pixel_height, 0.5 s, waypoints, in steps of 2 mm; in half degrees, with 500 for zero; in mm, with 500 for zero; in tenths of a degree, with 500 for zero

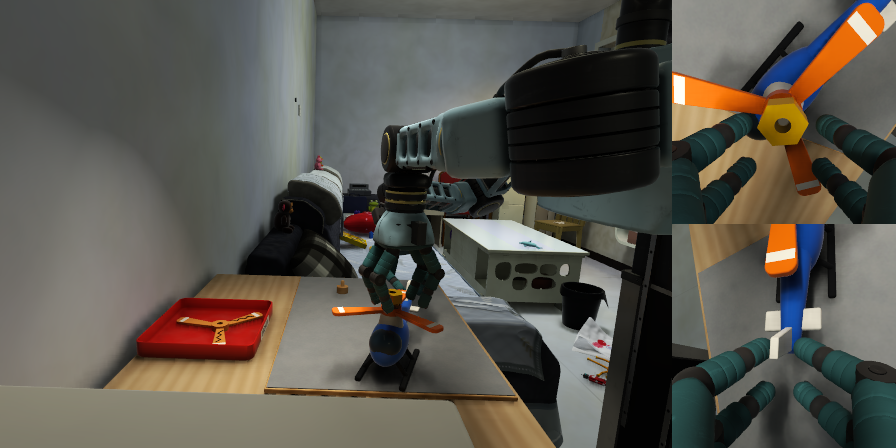R 150 261 770, 6 79 -62, -91 30 29, 13, tips 19 -15 131, 19 15 131, -19 15 131, -19 -15 131. L 103 218 597, 0 100 0, 93 0 36, 44, tips 18 30 131, 19 -30 131, -19 -29 131, -19 30 131. Base. Camera 1114, 1 18 98, 100 -3 0

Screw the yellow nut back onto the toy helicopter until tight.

R409286427500500500499t500500500i500500501m500500500r500500500 L405292448500353500500t500500500i500500500m500500500r500500500 B500500500
